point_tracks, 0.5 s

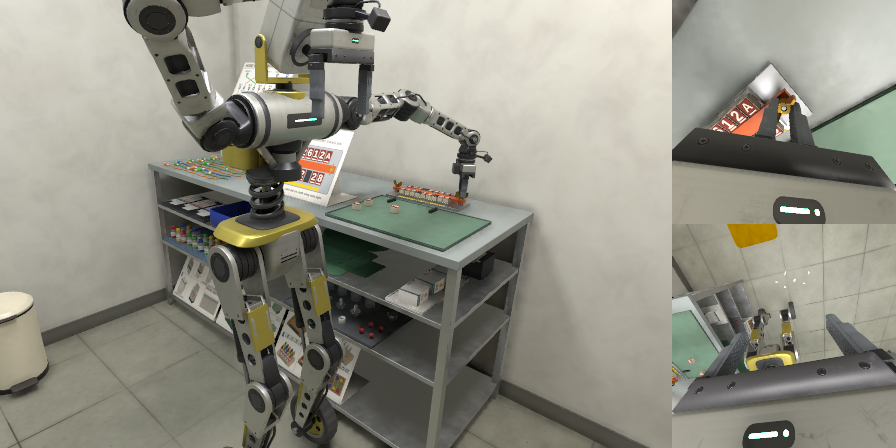R 10 -196 726, -2 94 34, -64 24 -73, 110. L 474 -114 1602, -2 94 34, -4 33 -94, 17. Base. Camera 1326, 2 -94 -34
0: (342.9, 31.0, 0.686)
1: (363.6, 106.3, 0.773)
2: (315.1, 110.0, 0.679)
10: (465.1, 161.2, 1.561)
11: (462.4, 194.1, 1.584)
12: (460.0, 191.5, 1.619)
base: (0.000, 0.000, 0.000)

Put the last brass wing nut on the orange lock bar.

0: (342.9, 31.0, 0.686)
1: (363.6, 106.3, 0.773)
2: (315.1, 109.9, 0.679)
10: (464.8, 162.0, 1.563)
11: (459.3, 194.3, 1.592)
12: (462.6, 192.8, 1.613)
